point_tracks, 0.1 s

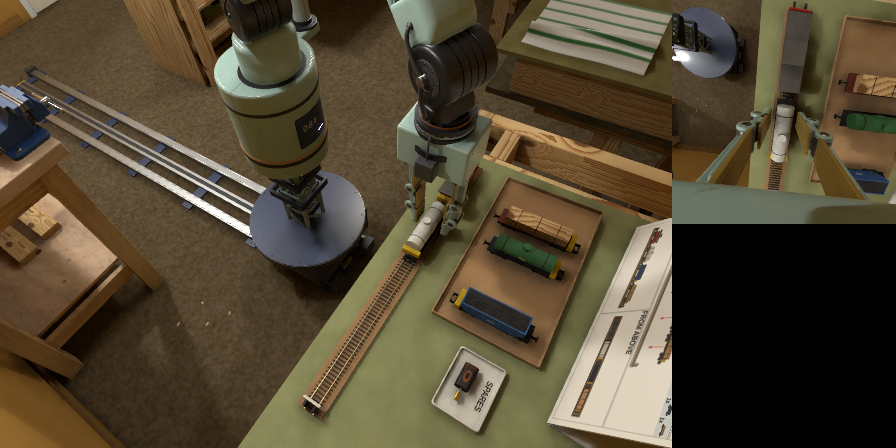R 186 -17 854, 11 56 82, 82 42 -39, 50. Camera 760, -11 -56 -82
0: (437.1, 173.7, 0.755)
1: (415.8, 206.9, 0.867)
2: (448.6, 221.9, 0.840)

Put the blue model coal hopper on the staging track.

0: (439.5, 165.8, 0.734)
1: (417.7, 200.5, 0.847)
2: (450.8, 216.4, 0.819)
